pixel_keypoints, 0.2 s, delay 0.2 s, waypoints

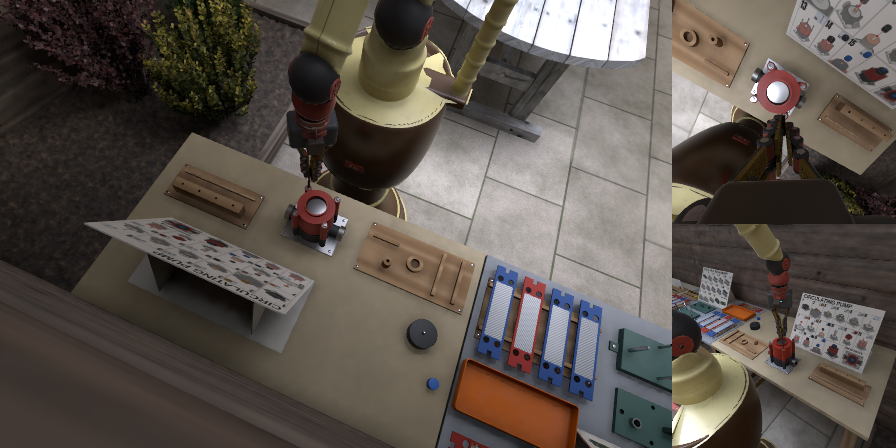R -59 -123 865, -9 40 91, -98 13 -15, 4. Base. Camera 1756, 8 -42 -91

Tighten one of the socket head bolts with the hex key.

R472368501473420496468413505 B500500500
